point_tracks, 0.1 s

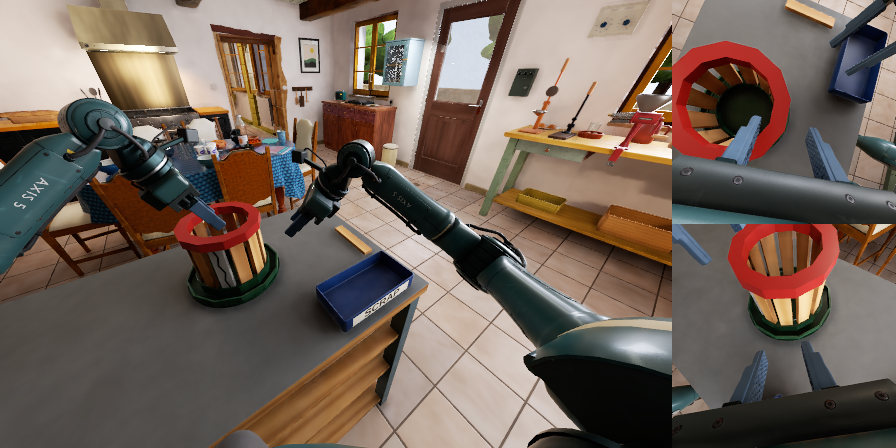R -96 0 515, -64 58 50, 8 -59 80, 42. L -254 -14 460, 34 57 75, 68 40 -62, 56. Base. Camera 491, 0 -83 -56
0: (325.6, 189.0, 0.455)
1: (289.7, 231.6, 0.490)
2: (296.1, 215.6, 0.540)
10: (156.4, 172.8, 0.371)
11: (217.6, 223.4, 0.437)
12: (205.2, 209.3, 0.483)
base: (0.000, 0.000, 0.000)

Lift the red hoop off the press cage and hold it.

0: (325.6, 189.2, 0.455)
1: (289.6, 231.8, 0.490)
2: (296.0, 215.7, 0.540)
10: (157.8, 173.2, 0.374)
11: (217.3, 224.1, 0.440)
12: (204.8, 209.9, 0.486)
